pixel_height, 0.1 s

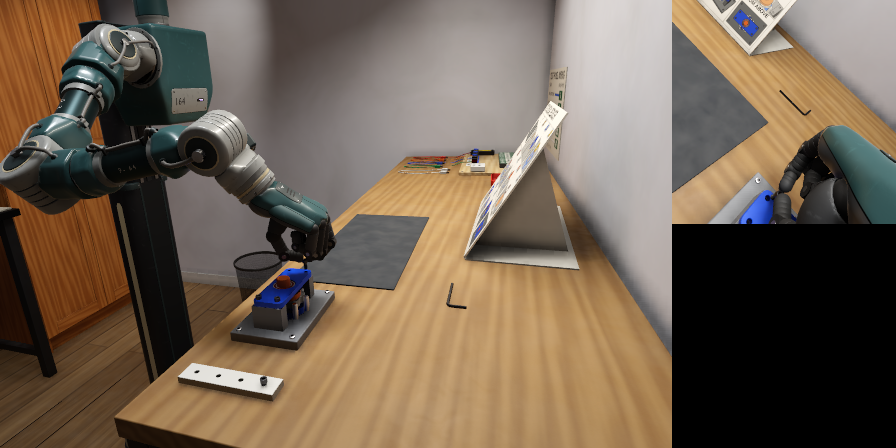R -59 247 603, 0 99 11, 100 0 -2, 0, tips 18 36 106, 19 53 108, 7 44 65, -10 42 58, -22 41 53. Base. Camera 318, -2 30 96, 100 6 0

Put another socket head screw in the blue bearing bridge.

R306264070504500500500t501504498i501496498m500501500r500500499l500500500 B500500500
